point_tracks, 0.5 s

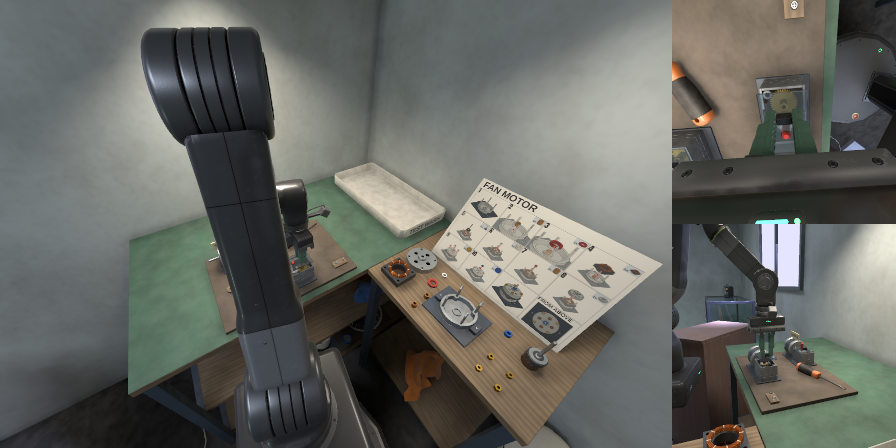R -108 99 759, 0 75 66, 53 56 -64, 17. Camera 1528, 0 -75 -66
0: (295.5, 226.0, 0.680)
1: (297.1, 251.3, 0.771)
2: (302.4, 259.1, 0.747)

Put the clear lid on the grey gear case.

0: (296.0, 229.7, 0.689)
1: (297.9, 254.9, 0.778)
2: (302.3, 261.5, 0.758)
